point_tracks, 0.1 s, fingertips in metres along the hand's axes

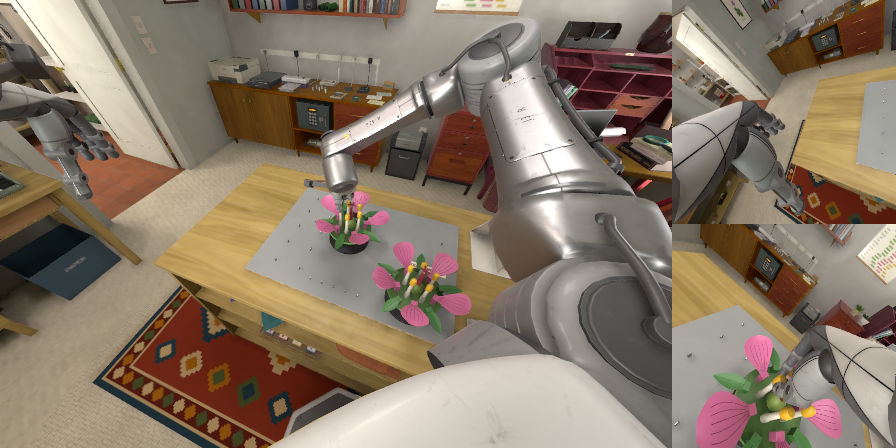R 17 -62 765, 0 67 74, 21 -72 66, 2, tips 16 36 134, 17 61 135, 7 49 68, -12 47 60. L -397 -91 374, 0 68 73, 42 66 -62, 104, tips 9 10 133, 25 -112 135, 6 -113 135, -11 -113 131. Base. Head -25 47. Camera 695, 0 -68 -73
0: (340.8, 175.7, 0.676)
1: (339.3, 207.1, 0.758)
2: (340.6, 202.7, 0.773)
3 thumb: (0.016, 0.036, 0.134)
4 index: (0.017, 0.061, 0.135)
5 middle: (0.007, 0.049, 0.068)
6 ring: (-0.012, 0.047, 0.060)
10: (24.1, 87.3, 0.286)
11: (87.0, 189.4, 0.335)
12: (104.9, 151.0, 0.412)
13 thumb: (0.009, 0.010, 0.133)
14 index: (0.025, -0.112, 0.135)
15 middle: (0.006, -0.113, 0.135)
16 ring: (-0.011, -0.113, 0.131)
base: (0.000, 0.000, 0.000)
head: (-0.432, 0.818)

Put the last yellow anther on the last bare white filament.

0: (341.7, 177.6, 0.681)
1: (340.0, 208.7, 0.762)
2: (341.2, 204.9, 0.775)
3 thumb: (0.019, 0.065, 0.121)
4 index: (0.023, 0.033, 0.121)
5 middle: (0.007, 0.049, 0.067)
10: (24.4, 87.3, 0.286)
11: (87.2, 189.4, 0.336)
12: (105.0, 150.9, 0.412)
